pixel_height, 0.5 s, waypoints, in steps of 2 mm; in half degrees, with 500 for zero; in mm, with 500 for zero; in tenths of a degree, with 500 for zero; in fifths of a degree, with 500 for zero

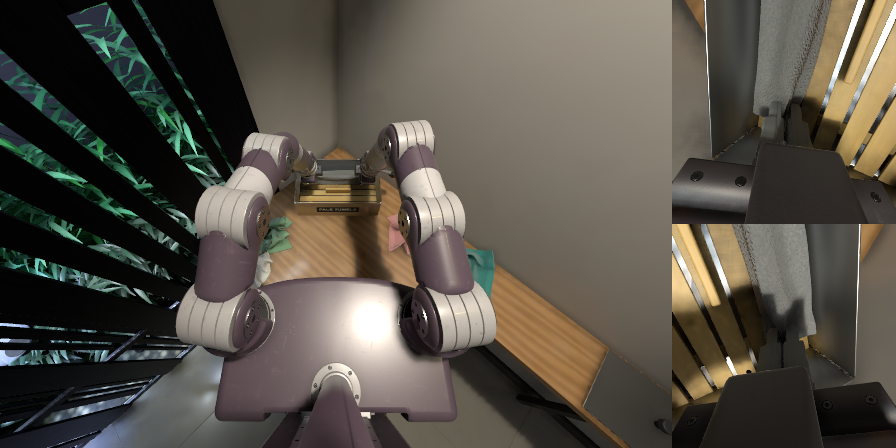R 108 800 617, -6 90 42, 2 -42 91, 6. L -88 801 616, 7 91 42, 1 42 -91, 7. Base. Head 0 63. Camera 1664, 0 89 45, 100 0 0

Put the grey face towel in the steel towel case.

R362182421500500500498 L313182421500500500493 B500500500
